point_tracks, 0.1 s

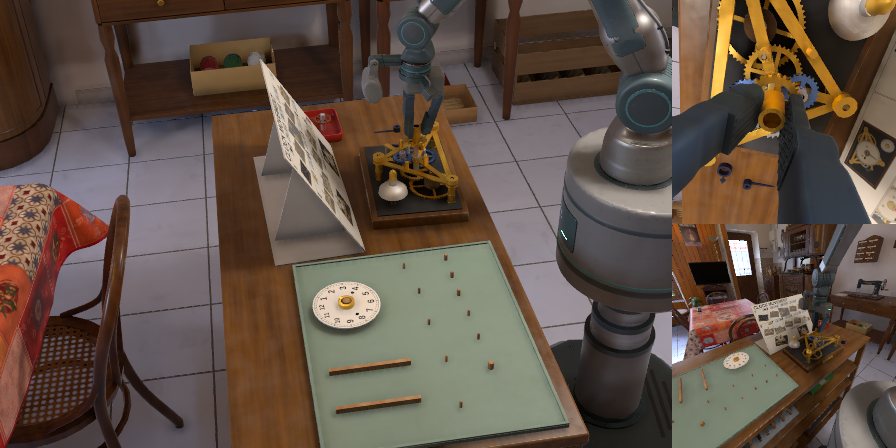R 168 -206 2032, 0 80 60, -100 5 -6, 18. Base. Camera 1242, -5 -79 -61
0: (414.1, 81.0, 1.960)
1: (419.8, 129.2, 2.033)
2: (402.8, 129.9, 2.031)
base: (0.000, 0.000, 0.000)

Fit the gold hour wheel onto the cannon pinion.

0: (412.4, 81.8, 1.960)
1: (415.7, 129.9, 2.033)
2: (406.7, 130.5, 2.032)
